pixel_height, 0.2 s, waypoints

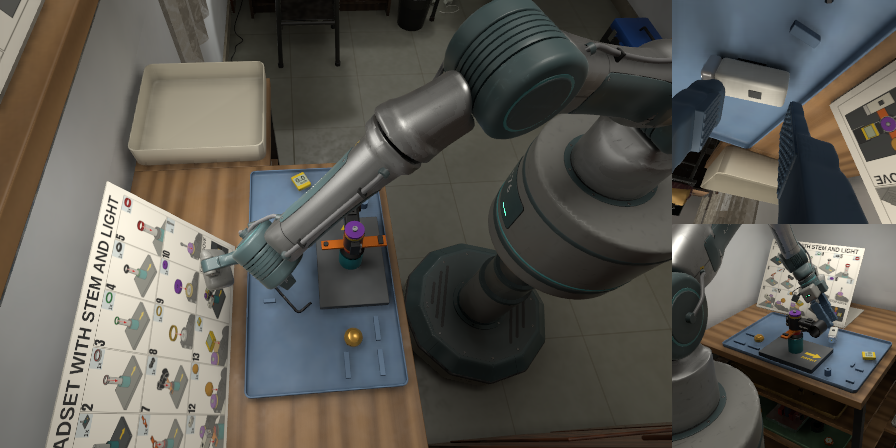R -129 736 362, -20 84 50, -94 -2 -34, 48. Camera 801, 3 88 48, 100 -3 0

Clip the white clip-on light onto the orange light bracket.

R260237066480526495490
